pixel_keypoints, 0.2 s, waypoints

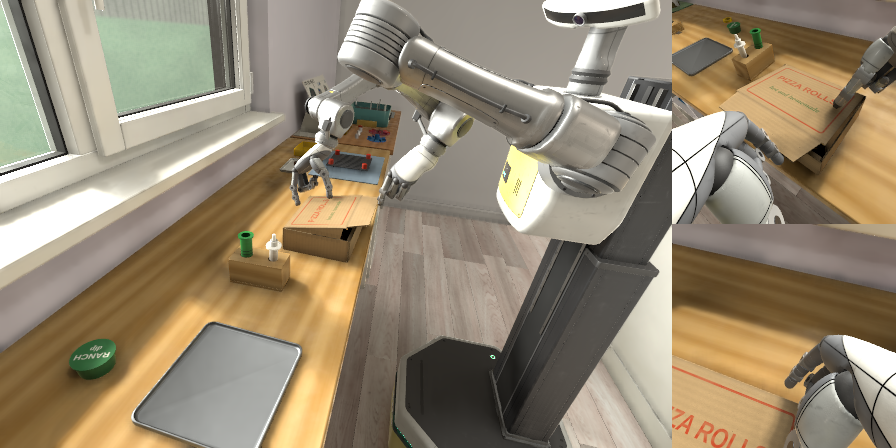R -65 -74 948, 18 98 0, -92 17 35, 53, tips 11 3 134, 16 99 135, 7 47 80, -11 44 71. L 152 -83 910, -16 55 82, 71 -51 48, 52, tips 11 -4 134, 16 -98 135, 6 -47 81, -11 -43 71. Base. Camera 468, 7 -87 -48

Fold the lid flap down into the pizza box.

R471397499488458504466463499t500501500i500500500m500500500r500500500 L560400508560441505540462501t500500500m500500499r500500500 B500500500
